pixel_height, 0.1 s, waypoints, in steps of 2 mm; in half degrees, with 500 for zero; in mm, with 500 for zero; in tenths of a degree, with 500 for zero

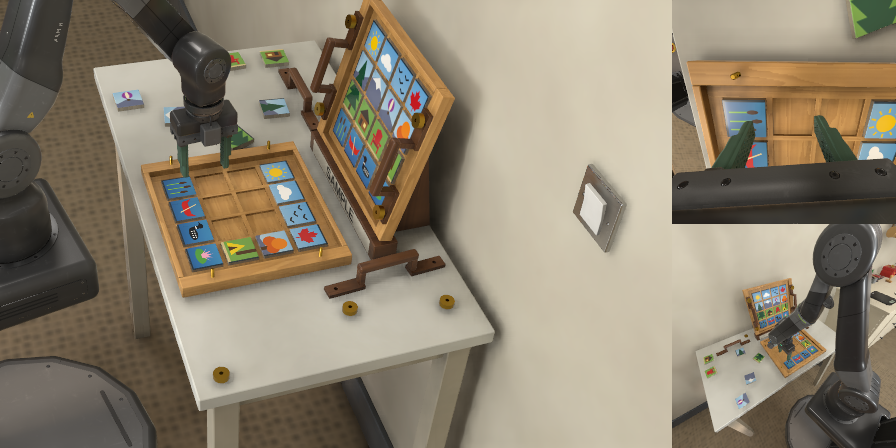R -150 1142 1399, 0 100 0, 90 0 43, 66. Base. Camera 2019, 5 67 74, 100 -8 0

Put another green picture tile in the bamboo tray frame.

R224135438500483500500 B501500500
